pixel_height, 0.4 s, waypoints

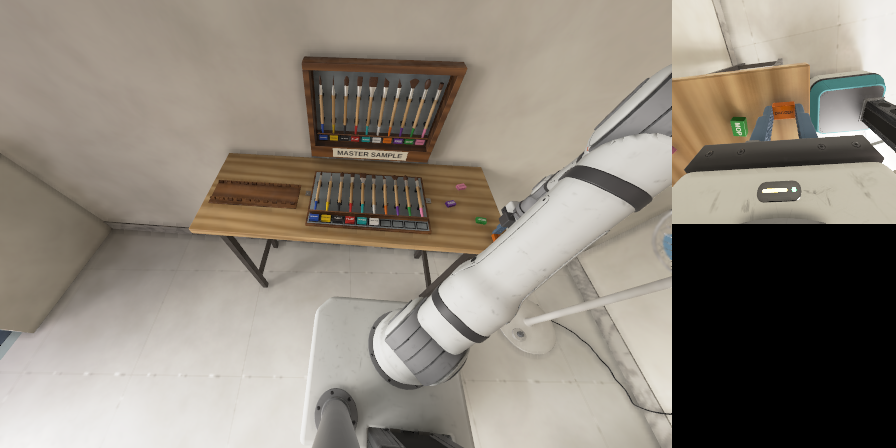R 540 640 376, 0 100 0, -11 0 -99, 31. Base. Camera 655, 0 83 56, 100 0 0

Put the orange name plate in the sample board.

R496228058500485500470 B500500500
